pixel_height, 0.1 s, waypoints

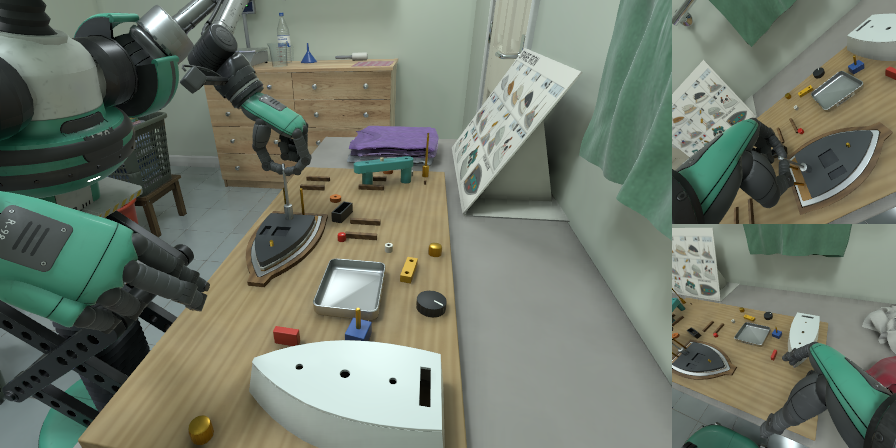R -193 210 293, -4 80 59, 96 20 -19, 96, tips 15 -9 124, 23 102 126, 7 103 125, -10 40 66, -21 39 60. L -95 241 615, -1 100 0, -98 -1 21, 0, tips 18 -38 105, 19 -53 108, 7 -44 67, -10 -41 60, -21 -40 54. Base. Camera 364, -2 48 88, 100 4 0

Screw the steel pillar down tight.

R139276155t500500500i500502500m500500500r500501499l500500500 L285176124500552500500t502484489i504517487m500500498r500499498l500500499 B500500500
